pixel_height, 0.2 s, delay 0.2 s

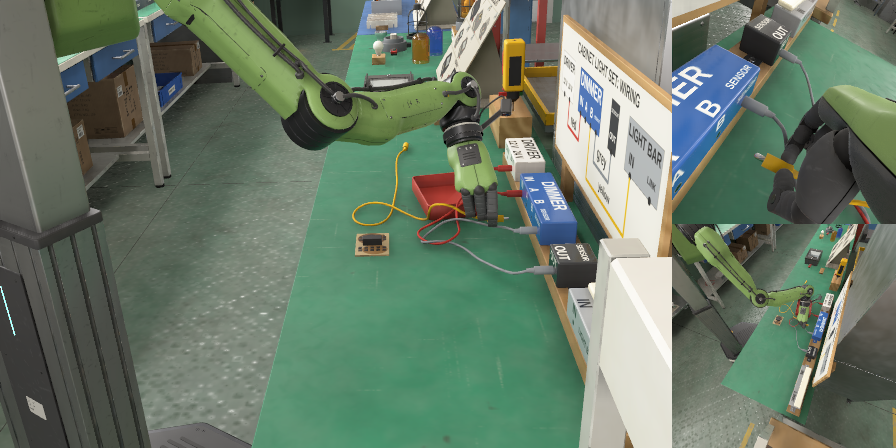R 223 522 1092, 18 98 -2, -6 -1 -100, 0, tips 18 36 106, 19 56 108, 7 45 63, -10 43 55. Base. Camera 553, -3 42 91, 100 6 0

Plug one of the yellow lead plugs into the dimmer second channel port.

R505221033502502500500t503519488i504481487m500500501r500500500 B500500500
